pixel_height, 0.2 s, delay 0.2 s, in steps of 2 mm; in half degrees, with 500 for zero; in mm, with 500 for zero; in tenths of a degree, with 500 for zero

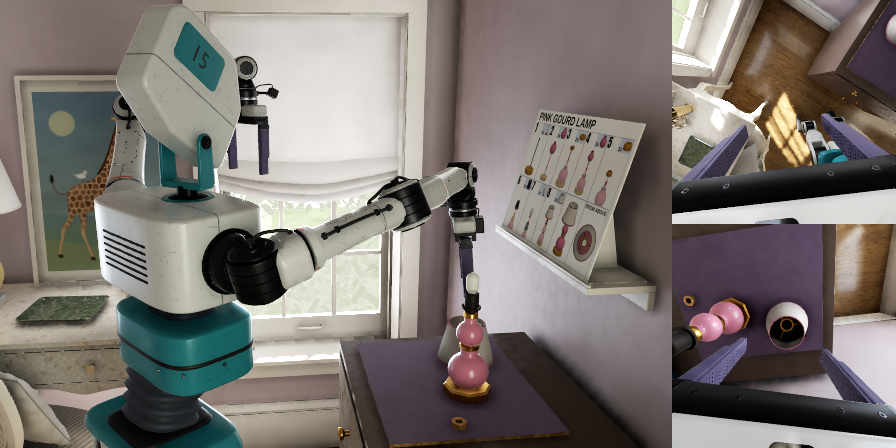R 310 486 1353, 11 99 -2, 15 0 99, 128. L -238 249 1612, 0 100 0, 70 0 -72, 128. Base. Camera 1544, 0 25 97, 100 0 0

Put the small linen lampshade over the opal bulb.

R465307495500500497500 L247166648 B500500500
